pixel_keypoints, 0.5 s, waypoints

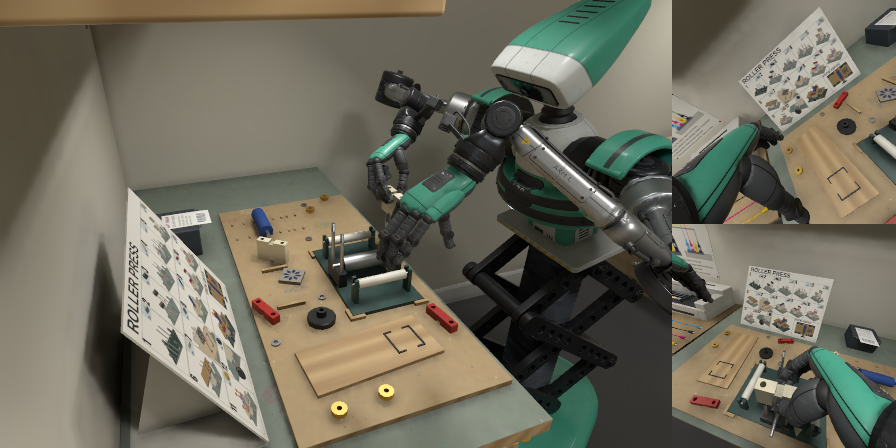R 122 -60 987, 17 99 0, -94 16 -30, 12, tips 15 31 124, 25 58 126, 6 59 125, -10 43 56, -22 42 51. L 127 38 721, -1 88 48, 94 -16 31, 96, tips 15 12 123, 21 -106 124, 4 -106 125, -12 -107 122, -28 -104 102. Base. Camera 1415, 1 -88 -47

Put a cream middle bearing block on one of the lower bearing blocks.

R546382509559462503551465508t504526490i497486495m499488495r500500500l501500500 L587429500 B500500500
